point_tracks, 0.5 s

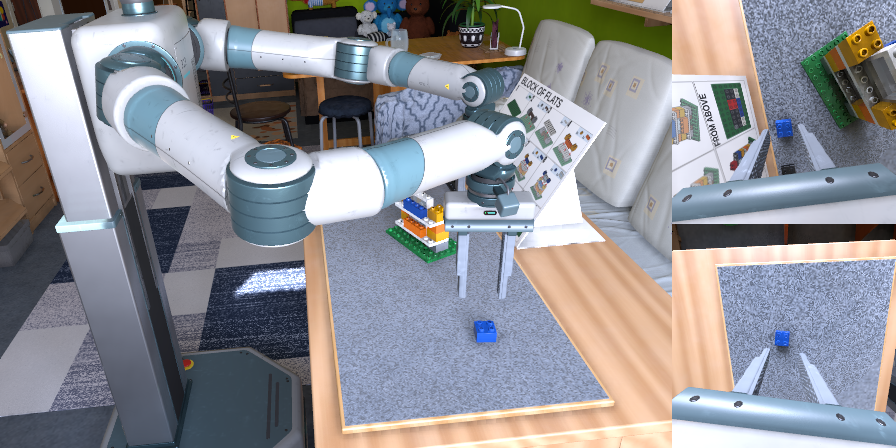R 237 105 921, 6 88 47, -99 0 13, 52. L 311 -49 1271, 6 88 47, -100 8 -1, 52. Base. Camera 630, -6 -88 -47
0: (485.7, 222.8, 0.864)
1: (503.3, 287.9, 0.917)
2: (458.2, 287.1, 0.926)
10: (476.6, 150.9, 1.214)
11: (457.7, 202.3, 1.270)
12: (489.4, 199.9, 1.271)
base: (0.000, 0.000, 0.000)

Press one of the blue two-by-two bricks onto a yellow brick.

0: (490.9, 248.3, 0.859)
1: (508.4, 311.7, 0.912)
2: (463.4, 312.6, 0.917)
10: (476.8, 151.3, 1.215)
11: (458.0, 202.7, 1.271)
12: (489.7, 200.4, 1.271)
